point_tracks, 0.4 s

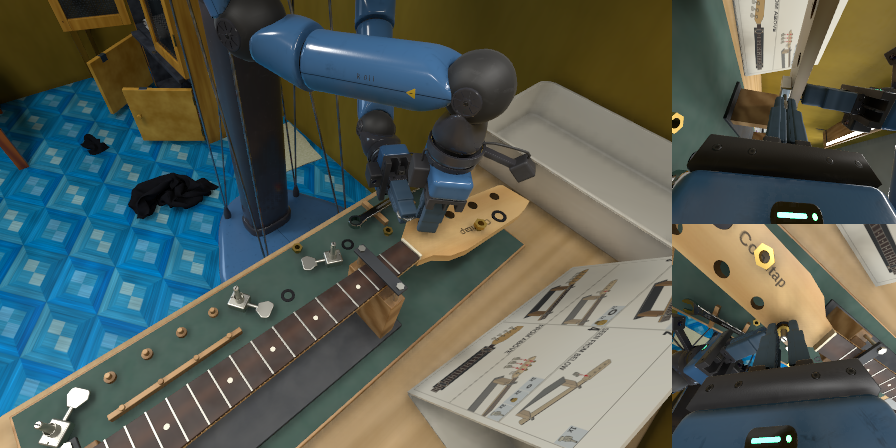R 140 -8 582, -6 62 78, -8 78 -62, 16. L 119 -18 637, 17 78 -60, 6 -62 -79, 4. Base. Camera 605, 6 -62 -78
0: (449.1, 158.6, 0.488)
1: (425.4, 208.6, 0.594)
2: (427.1, 226.6, 0.571)
10: (387.8, 163.2, 0.709)
11: (407.3, 207.8, 0.627)
12: (404.5, 216.9, 0.646)
base: (0.000, 0.000, 0.000)

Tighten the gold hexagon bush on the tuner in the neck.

0: (449.3, 158.9, 0.488)
1: (425.5, 206.0, 0.597)
2: (427.2, 230.0, 0.568)
10: (387.8, 163.4, 0.709)
11: (408.4, 204.8, 0.621)
12: (403.6, 220.0, 0.652)
